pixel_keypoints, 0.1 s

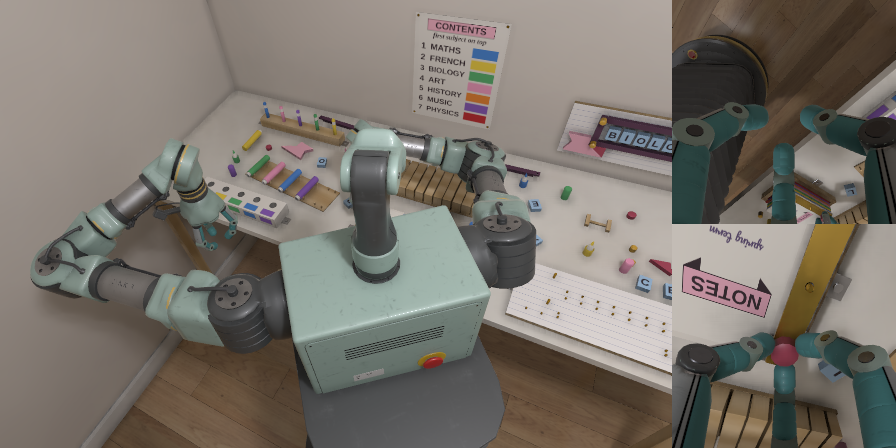R 95 -57 1234, 10 63 77, -78 -43 46, 18, tips 0 -17 147, 15 10 147, -14 9 147. L -280 29 1028, 11 63 77, -68 -52 52, 29, tips 0 23 147, 19 -11 147, -20 -11 147. Base. Camera 996, -10 -63 -77

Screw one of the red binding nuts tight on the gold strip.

R530422499540472499525464499t500498500i501501500m499501500 L364467500375508502388526498t500500500i500500500m500500500 B500500500
